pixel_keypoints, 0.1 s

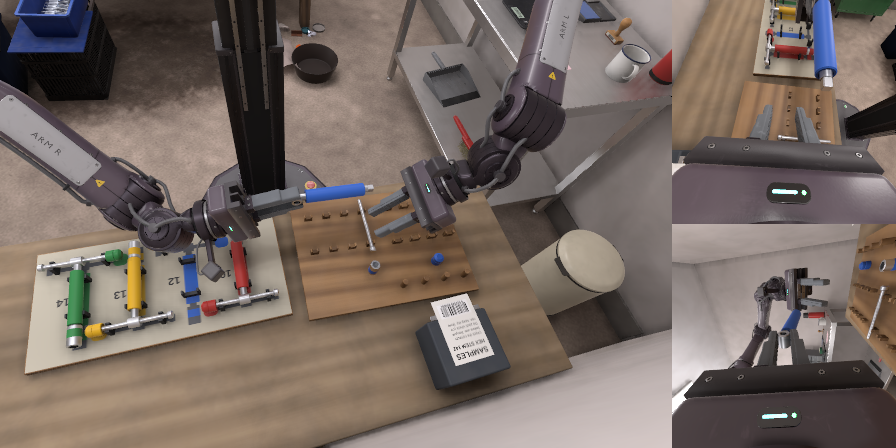R -68 -40 599, 97 -25 2, 9 43 90, 17. L 78 -5 664, -79 43 43, -23 -87 44, 33. Base. Camera 1522, 11 -48 -87

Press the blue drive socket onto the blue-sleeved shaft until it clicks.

R385489501456456513458465488 L591462478538495519546533520 B500500500
